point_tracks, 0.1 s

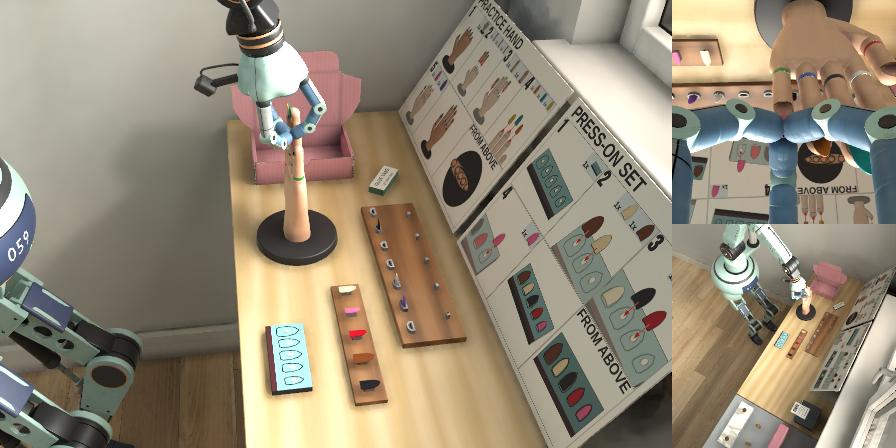R -66 -123 998, 19 72 67, 35 -68 64, 2, tips 0 -9 133, 7 4 133, -9 5 132. Camera 747, 2 -78 -62
0: (268.0, 64.8, 0.918)
1: (286.0, 142.3, 0.991)
2: (291.9, 133.2, 1.005)
3: (0.000, -0.009, 0.133)
4: (0.007, 0.004, 0.133)
5: (-0.009, 0.005, 0.132)

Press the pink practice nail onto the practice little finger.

0: (269.0, 71.0, 0.924)
1: (287.1, 147.2, 0.998)
2: (292.5, 138.8, 1.011)
3: (0.000, -0.008, 0.132)
4: (0.004, 0.003, 0.132)
5: (-0.008, 0.004, 0.132)
